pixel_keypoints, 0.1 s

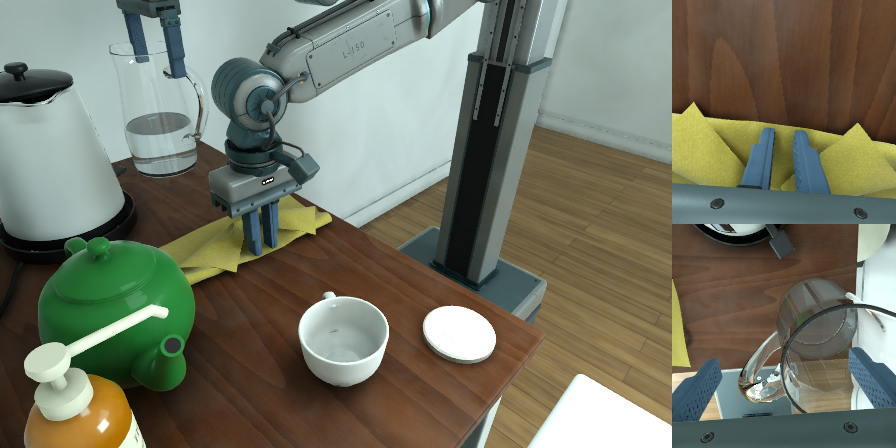R -281 -257 721, -1 83 56, -71 -40 58, 110. L -103 25 635, -2 83 56, -72 38 -58, 16. Camera 392, 1 -83 -56

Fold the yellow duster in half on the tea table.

R305136499 L427416504422536506444524501
